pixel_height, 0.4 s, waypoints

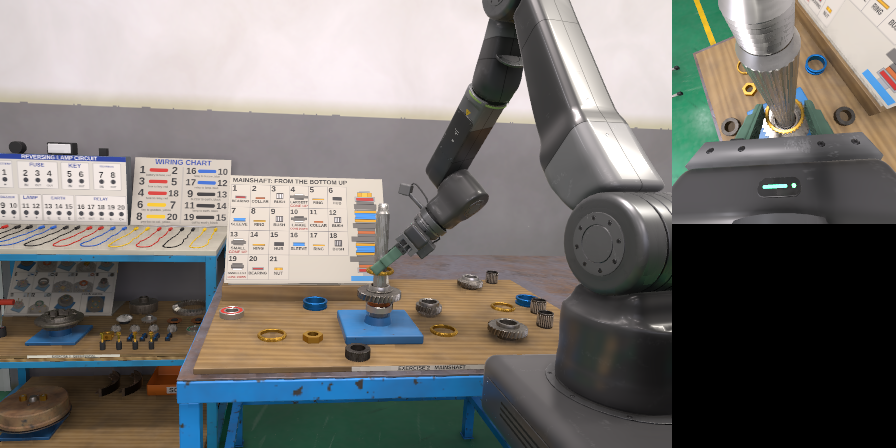R 103 245 1008, -69 70 20, 28 0 96, 58. Base. Camera 403, 1 16 99, 100 -3 0

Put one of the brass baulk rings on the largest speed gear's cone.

R379277128500500500489 B500500500
